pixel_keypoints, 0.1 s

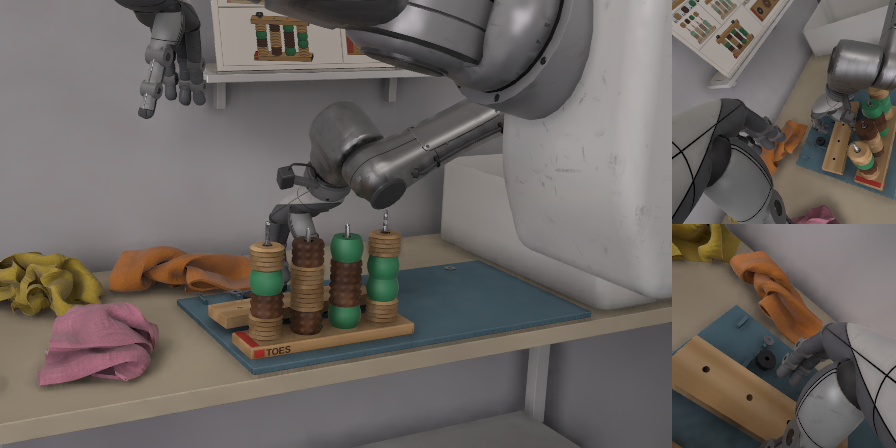R -57 76 1398, 1 98 20, -53 -17 83, 67, tips 12 9 134, 26 92 135, 7 92 135, -11 44 71. L -183 -140 1145, -3 97 25, -21 24 -95, 104, tips 9 10 133, 25 -112 135, 6 -113 135, -11 -113 131. Base. Camera 1288, 3 -97 -25

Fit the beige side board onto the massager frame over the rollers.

R458458500473594502444575499t501502500i500498500m500498500r500500500 L337153500 B500500500
